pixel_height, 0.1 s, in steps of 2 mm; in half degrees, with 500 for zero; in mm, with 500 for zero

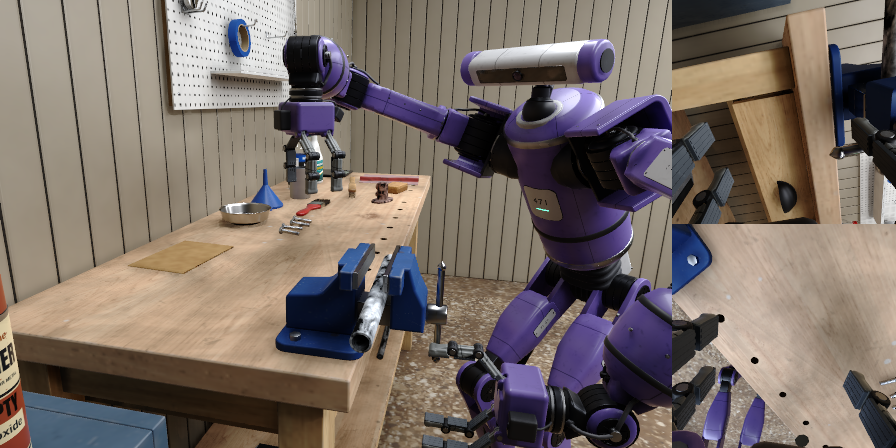R -57 169 949, 0 100 0, -51 0 86, 128. L 139 426 645, -97 -1 23, 0 -100 -3, 128. Camera 1229, 0 25 97, 100 -1 0

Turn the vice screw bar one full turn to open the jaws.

R306186530 L426384400509501497500
